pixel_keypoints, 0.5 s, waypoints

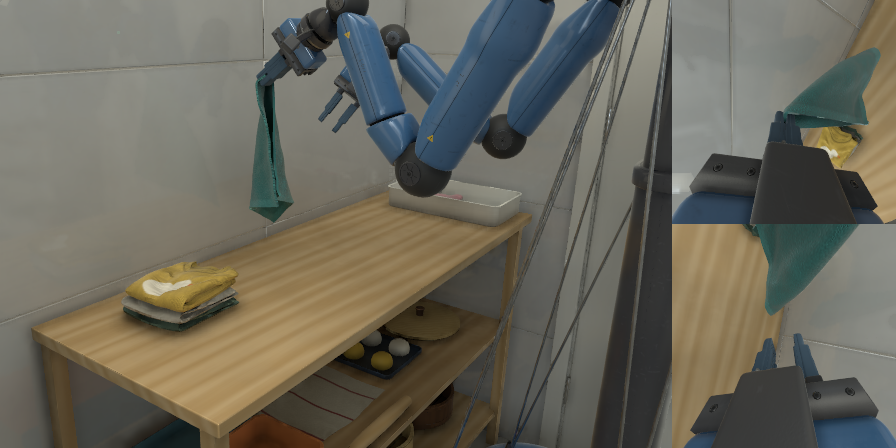R -14 -227 1418, -62 78 10, -78 -62 -5, 28. L -135 -285 1233, -69 45 56, 52 85 -5, 3. Base. Camera 526, 2 -95 -31

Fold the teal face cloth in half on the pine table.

R527283501501357501486337501 L472224501433286501428274501 B500500500
